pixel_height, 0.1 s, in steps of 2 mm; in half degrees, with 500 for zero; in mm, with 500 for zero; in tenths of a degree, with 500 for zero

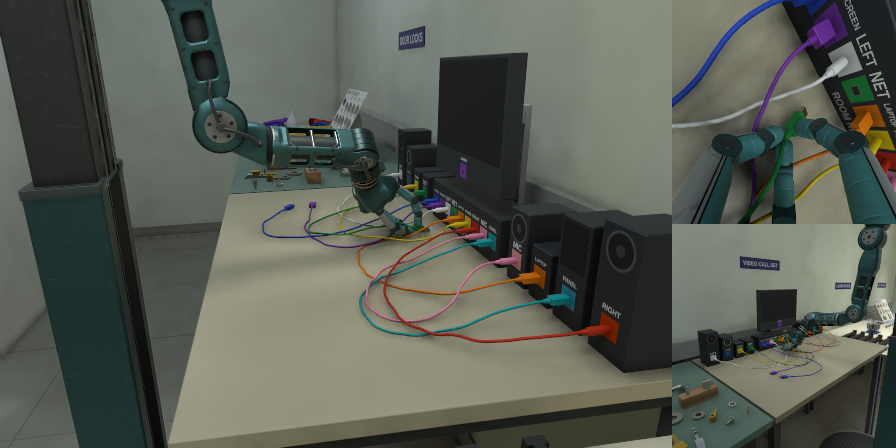R 150 342 1038, 64 75 19, 54 -26 -80, 10, tips 0 -10 153, 19 11 156, -7 4 153. Base. Camera 1210, -1 30 95, 100 3 0

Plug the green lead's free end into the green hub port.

R407226434518508503499t500499500i499500500m500499500 B500500500
